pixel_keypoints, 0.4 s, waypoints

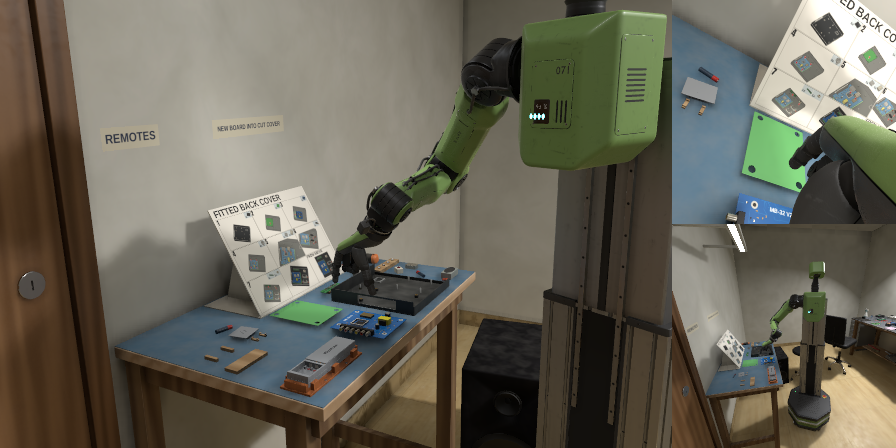R 38 134 1265, 3 97 23, -67 -15 72, 72, tips 15 -12 123, 16 105 124, 6 44 74, -10 40 66. Base. Camera 534, -3 -98 -22

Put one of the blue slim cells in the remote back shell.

R501518505512601512492589499t500515501i499482496m500500500r500500499 B500500500
